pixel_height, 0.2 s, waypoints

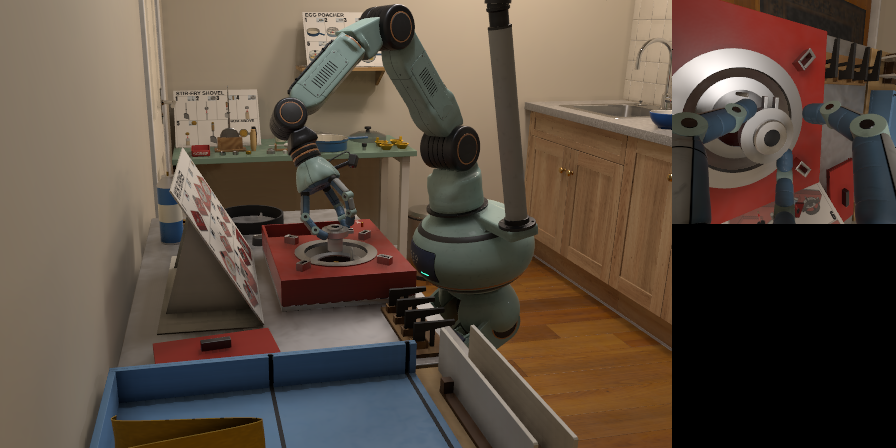R 9 398 1308, 44 82 -37, -28 -27 -92, 54, tips 0 -37 147, 25 14 145, -34 20 147. Base. Camera 535, 0 29 96, 100 0 0

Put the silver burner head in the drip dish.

R341231119495491498485t500508498i498499499m509490497 B500500500
